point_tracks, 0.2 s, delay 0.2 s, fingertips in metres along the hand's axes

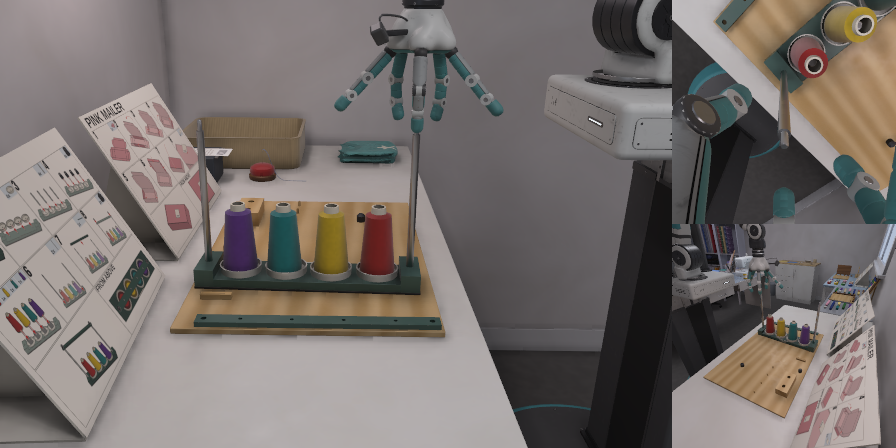R 123 -170 950, -1 94 35, 12 -35 93, 83, tips 0 -50 154, 113 -37 129, 29 40 154, -29 40 154, -112 -37 130. Base. Camera 471, 1 -94 -35
0: (420.8, 27.9, 0.908)
1: (416.5, 117.4, 0.902)
2: (416.5, 105.0, 0.998)
3 thumb: (0.000, -0.050, 0.154)
4 index: (0.113, -0.037, 0.129)
5 middle: (0.029, 0.040, 0.154)
6 ring: (-0.029, 0.040, 0.154)
7 little: (-0.112, -0.037, 0.130)
base: (0.000, 0.000, 0.000)

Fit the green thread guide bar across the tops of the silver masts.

0: (420.7, 28.0, 0.908)
1: (416.4, 122.6, 0.867)
2: (416.5, 101.1, 1.033)
3 thumb: (0.000, -0.092, 0.147)
4 index: (0.112, -0.037, 0.130)
5 middle: (0.053, 0.073, 0.147)
6 ring: (-0.053, 0.073, 0.147)
7 little: (-0.113, -0.037, 0.130)
